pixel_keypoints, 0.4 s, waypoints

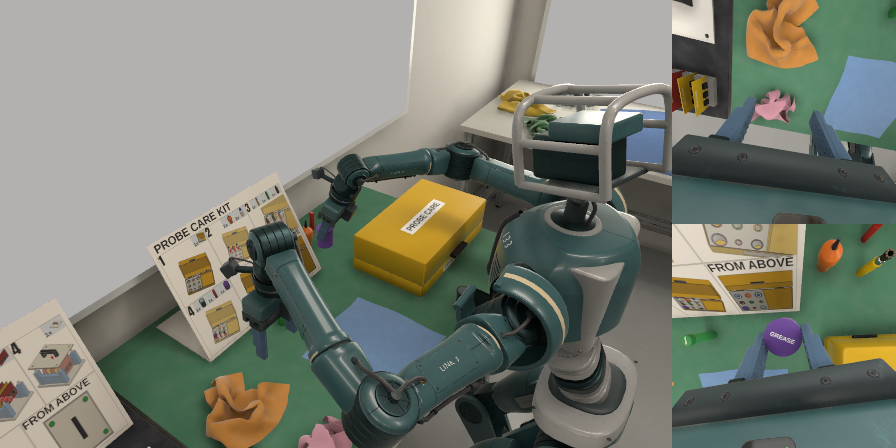R -26 17 1384, -31 67 67, 45 -52 73, 42. L -105 204 962, -2 83 56, 59 -44 68, 69. Base. Camera 1753, 0 -83 -56

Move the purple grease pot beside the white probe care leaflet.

R487490464467552462474532461 L437592500
